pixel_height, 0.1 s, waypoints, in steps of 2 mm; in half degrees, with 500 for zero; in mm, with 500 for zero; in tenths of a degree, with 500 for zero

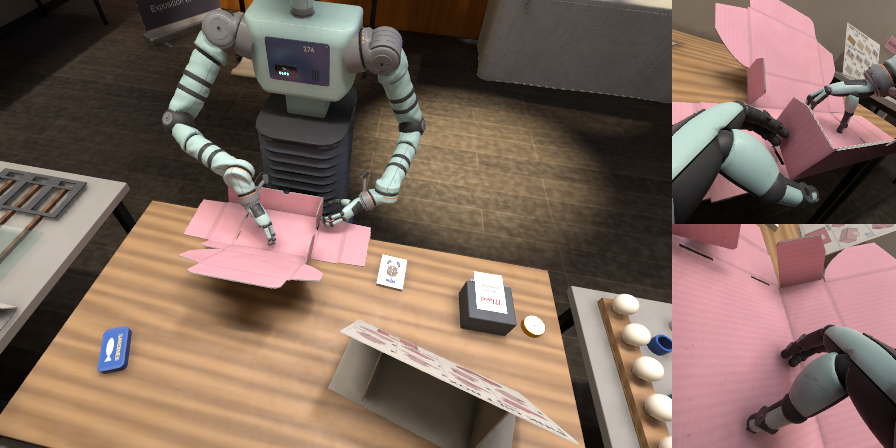R -189 894 674, 0 100 0, 56 0 -83, 68, tips 12 0 105, 17 81 106, 4 80 105. L 3 866 746, -87 40 28, 31 0 95, 58, tips 13 -4 104, 18 -75 106, 3 -75 105. Base. Camera 1689, 3 78 62, 100 -4 0

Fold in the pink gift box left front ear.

R265233394500499499504t500498499i500500500m500502501 L321209412500505499488t501489500i500508500m500504500 B500500500
